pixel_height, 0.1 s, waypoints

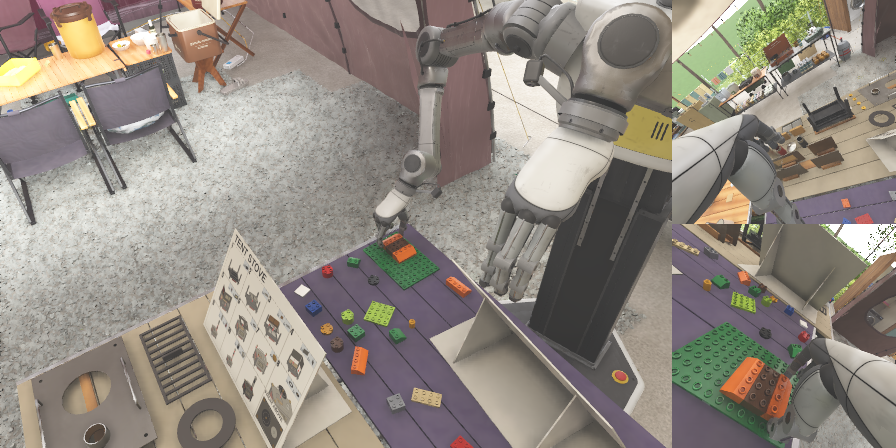R 88 1026 1057, 1 100 -1, -84 1 -54, 38, tips 13 13 134, 16 88 135, 7 48 68, -11 46 60. L 186 432 415, 0 100 0, 68 0 73, 104, tips 9 10 133, 25 -112 135, 7 -113 135, -11 -113 131. Base. Camera 1057, -5 67 74, 100 7 0

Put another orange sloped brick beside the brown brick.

R391237030500500500485t501518498i501483498m500500500r500499501 L520249624500500500500 B501501500
